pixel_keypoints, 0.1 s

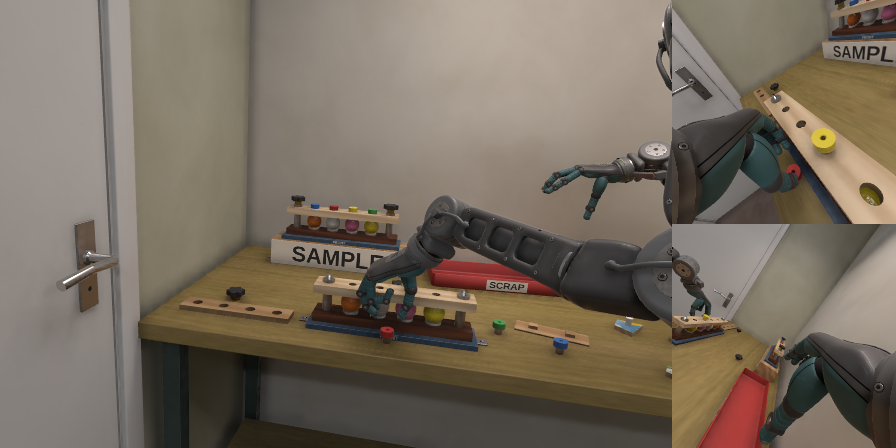R 587 -55 1166, -55 80 24, -83 -56 -1, 96, tips 15 -12 123, 21 106 124, 4 106 125, -13 107 122. L 98 158 860, 0 93 38, 93 13 -33, 37, tips 15 -21 125, 24 -73 125, 6 -73 125, -10 -40 67. Base. Camera 1263, 6 -97 -22

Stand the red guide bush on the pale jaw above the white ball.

R762407500t500500500 L554557506565648505538640503t500498500i500502500m500503500r500500500 B500500500
